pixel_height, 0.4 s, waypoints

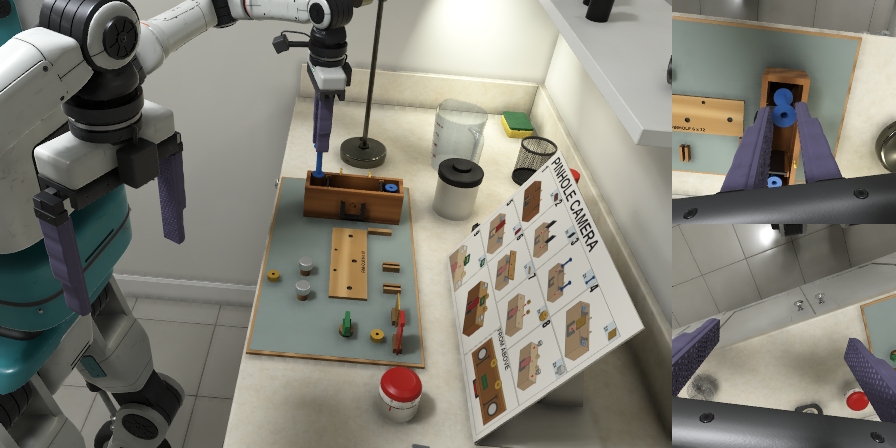R -188 457 510, 0 100 0, 50 0 86, 128. L 18 617 1076, 0 100 0, -21 0 98, 24. Base. Camera 789, 5 60 80, 100 -8 0

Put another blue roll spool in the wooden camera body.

R129262332 L318164118500500500497 B500500500
